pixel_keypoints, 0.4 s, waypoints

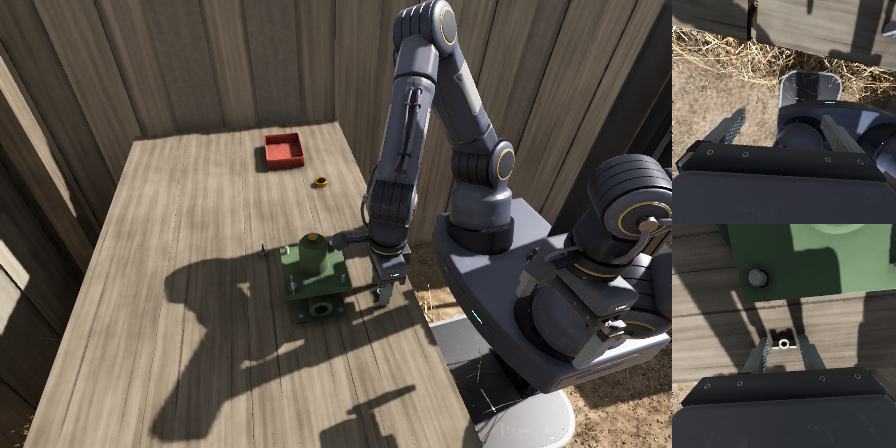R 91 132 793, -1 75 66, -20 -65 73, 43. L 306 138 552, 0 75 66, -29 -64 72, 110. Base. Camera 641, 0 -75 -66

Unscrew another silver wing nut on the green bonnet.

R549527492549610489539571495 L750558500685592500747704500 B500500500
